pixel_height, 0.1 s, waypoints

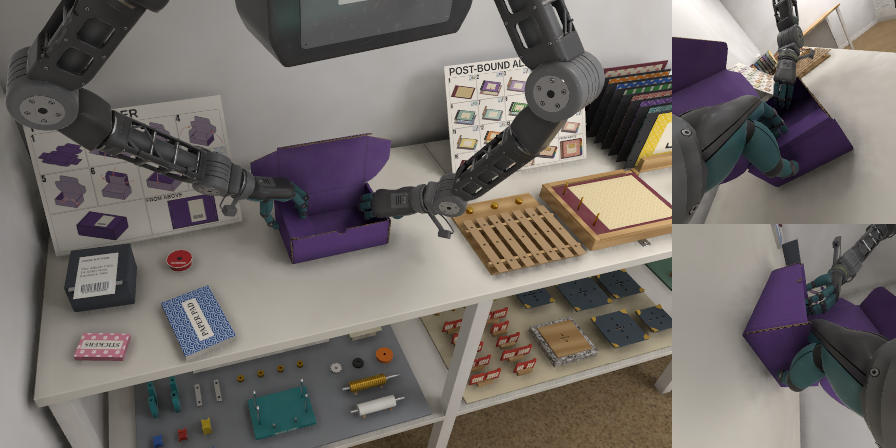R 119 883 1043, -27 73 63, -96 -18 -20, 5, tips 13 40 122, 21 58 123, 4 62 124, -12 65 121. L -86 843 972, 24 96 15, -90 28 -35, 50, tips 15 -16 124, 21 -79 126, 4 -81 125, -13 -78 122. Base. Camera 908, 2 66 75, 100 -3 0

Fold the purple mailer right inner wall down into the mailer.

R374215017505499501495t505522490i499492497m500497499r500496499 L285218064499500498495t500500500i500503500m500507500r500500500 B500500500
